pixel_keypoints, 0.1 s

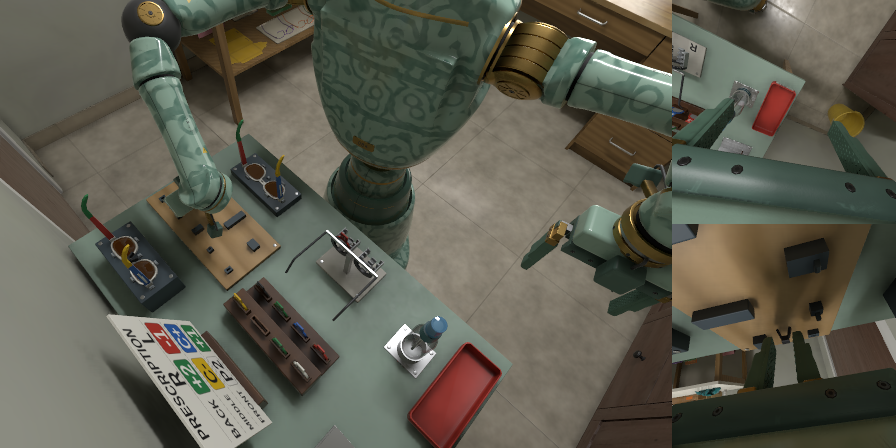R -340 -66 840, -51 -2 86, -69 60 -40, 21. L 319 79 497, -6 50 86, 85 48 -22, 110. Base. Camera 759, 6 -50 -86

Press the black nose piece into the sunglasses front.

R360450499359447500343462500 L802523500 B500500500
